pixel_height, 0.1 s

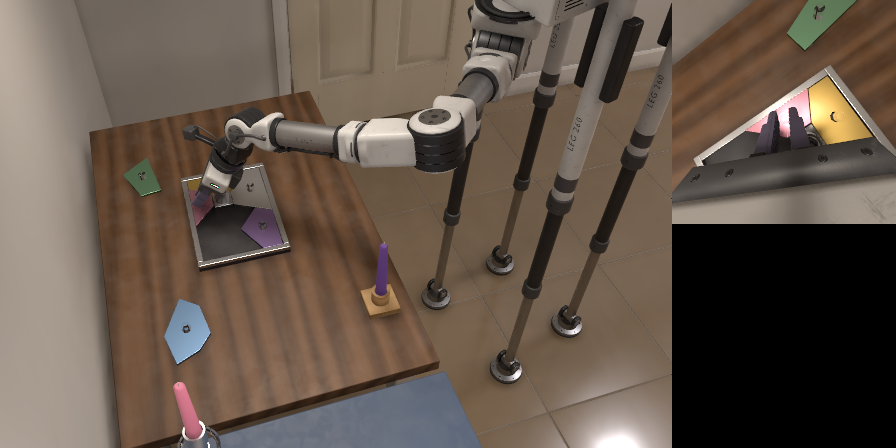R -286 986 1010, -52 85 5, 11 0 99, 15. Base. Camera 1030, 0 73 69, 100 0 0

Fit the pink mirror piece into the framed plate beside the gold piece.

R200198038500500500485 B500500500
